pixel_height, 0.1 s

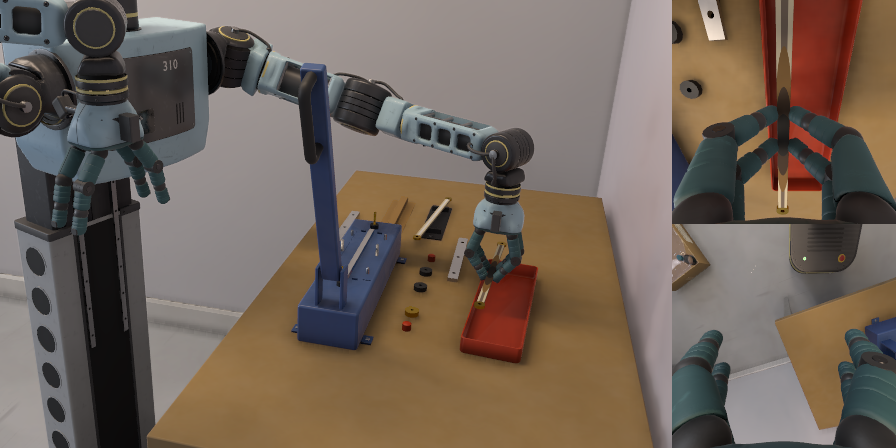R -270 336 854, 0 100 0, 57 0 82, 112, tips 19 -66 131, 19 66 131, -19 66 131, -19 -66 131. L 295 560 1163, 0 100 0, 94 0 -33, 6, tips 19 11 130, 19 -12 131, -19 -12 130, -19 11 130. Base. Camera 640, 1 38 92, 100 -3 0

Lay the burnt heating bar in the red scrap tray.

R112204304 L494270078499500497494t500491496i500516493m500514493r500485493 B500500500
